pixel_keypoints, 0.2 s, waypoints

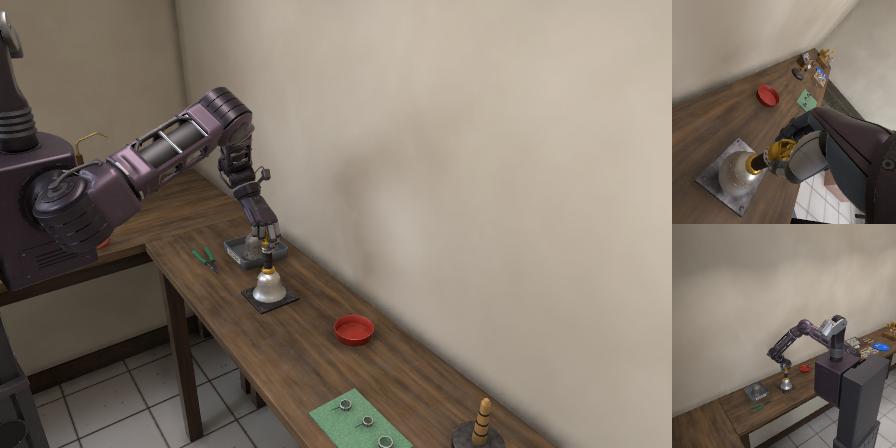R -165 43 1251, -1 89 46, 65 35 -67, 21, tips 12 22 104, 20 57 105, 4 56 105, -9 35 47, -18 35 42. Base. Camera 768, 1 -89 -46

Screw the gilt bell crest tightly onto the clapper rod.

R428457500424521500438530499t500497500i500503500m500502500r500500500l500499501
